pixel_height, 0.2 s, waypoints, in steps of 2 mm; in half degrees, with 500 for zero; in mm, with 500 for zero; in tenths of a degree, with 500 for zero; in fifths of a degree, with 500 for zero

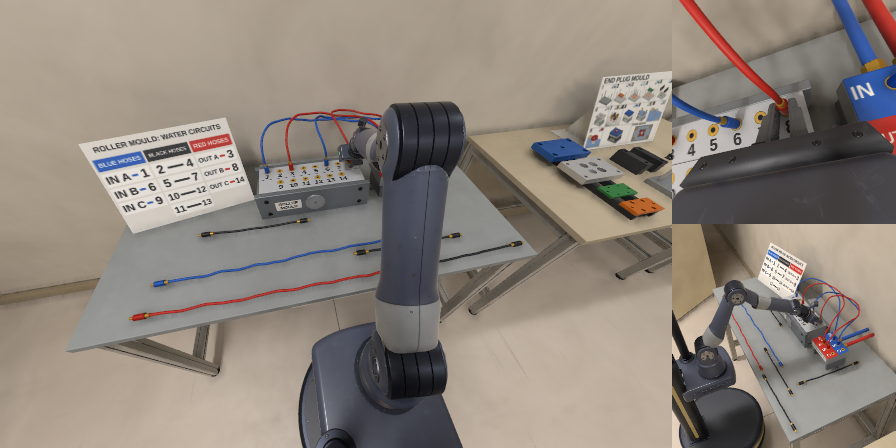R 51 488 725, -14 70 70, 98 0 20, 15. Base. Head -11 50. Camera 1425, 0 77 64, 100 0 0

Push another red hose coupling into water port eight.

R349158465499500500485 B500500500
